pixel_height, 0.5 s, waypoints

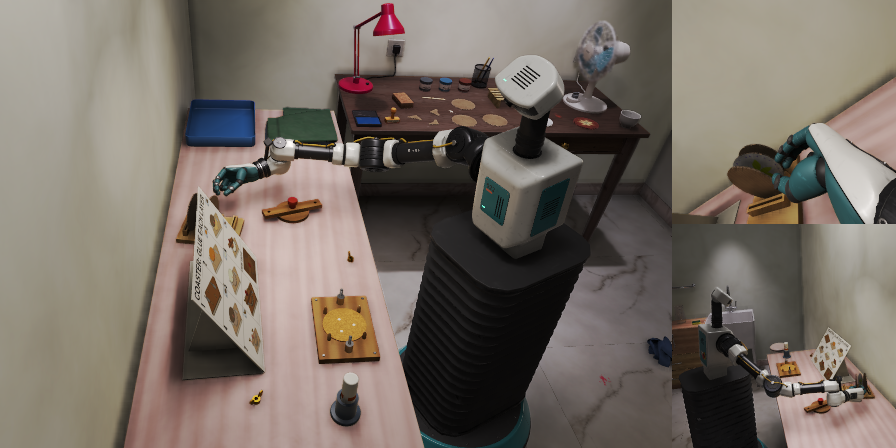R -272 983 1420, -33 25 -91, -94 -2 33, 13, tips 15 33 124, 23 61 126, 6 61 125, -10 40 66, -21 39 59. Base. Camera 1079, 5 61 79, 100 -8 0

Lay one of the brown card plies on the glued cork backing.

R218197089500500501499t500500500i500500500m500500500r500499500l501500500
